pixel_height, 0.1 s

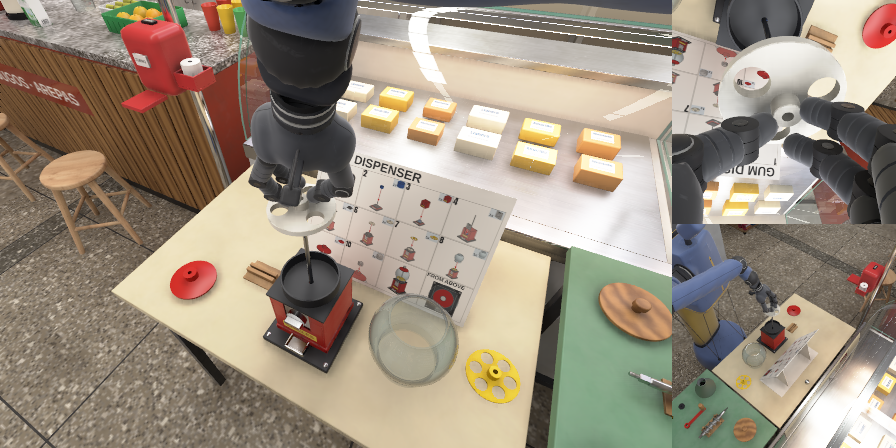R -54 322 363, -12 92 39, -97 -18 14, 10, tips 0 -17 176, 15 21 178, -15 10 176. Base. Camera 709, -2 74 68, 100 2 0

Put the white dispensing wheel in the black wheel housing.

R303192381500500500490t500505498i500491497m500501500 B500500500
